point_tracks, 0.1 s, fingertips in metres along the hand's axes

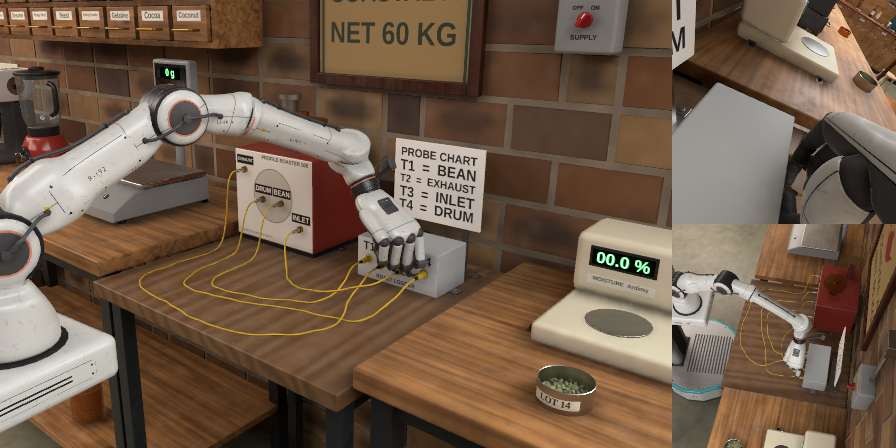R 139 110 1443, 4 90 42, 64 30 -71, 0, tips 20 56 154, 26 82 157, 10 64 89, -14 60 80, -31 59 72. Camera 580, 0 -95 -30
0: (398.0, 223.5, 1.392)
1: (394.7, 271.0, 1.450)
2: (401.1, 274.2, 1.436)
3 thumb: (0.020, 0.056, 0.154)
4 index: (0.026, 0.082, 0.157)
5 middle: (0.010, 0.064, 0.089)
6 ring: (-0.014, 0.060, 0.080)
7 little: (-0.031, 0.059, 0.072)

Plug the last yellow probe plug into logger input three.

0: (397.5, 223.1, 1.394)
1: (394.1, 270.6, 1.452)
2: (400.5, 273.8, 1.437)
3 thumb: (0.020, 0.053, 0.154)
6 ring: (-0.015, 0.061, 0.079)
7 little: (-0.030, 0.058, 0.073)
